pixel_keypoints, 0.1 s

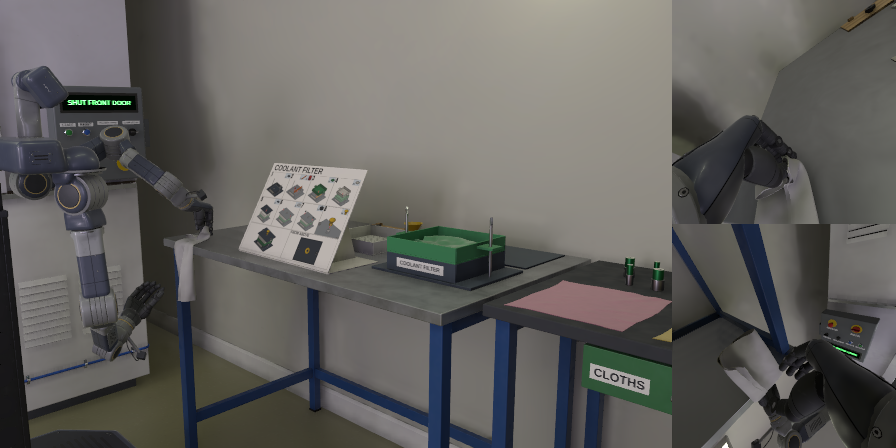R -569 219 1999, 70 -71 10, -30 -16 94, 41, tips 15 19 124, 21 75 125, 4 75 125, -13 75 122, -27 77 109. L -432 28 2085, 13 92 37, -43 39 -81, 0, tips 17 -36 124, 25 -47 124, 5 -44 125, -13 -47 122, -27 -49 110. Base. Camera 1270, -1 -99 -17

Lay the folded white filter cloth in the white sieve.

R297645501325608503324602499t500500500m500500500l500500500 L364461500370512500374509500t500481492i495510495m500504498l500500500 B500500500
